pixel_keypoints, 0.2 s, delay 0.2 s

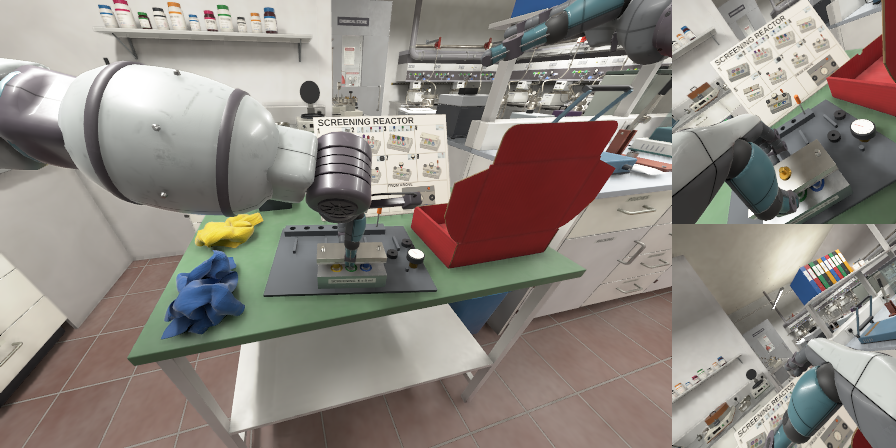R 267 -279 349, -71 -13 70, 61 -60 51, 119, tips 21 -14 152, 30 130 154, 6 130 155. L 29 55 506, 2 82 57, 2 57 -82, 49, tips 21 -22 153, 34 -91 154, 9 -91 154. Camera 405, 0 -84 -54

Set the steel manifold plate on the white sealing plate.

R791170505 L511465507512545521510522496t504459489i497518496m499516495
